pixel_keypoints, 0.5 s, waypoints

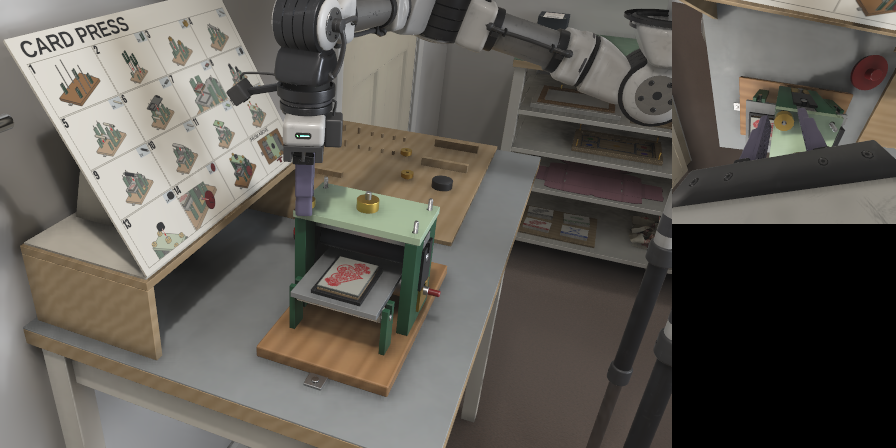R -40 -34 820, -3 88 48, 1 -48 88, 39. Base. Camera 550, 4 -87 -48

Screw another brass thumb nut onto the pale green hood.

R476272494474423494475396494 B500500500
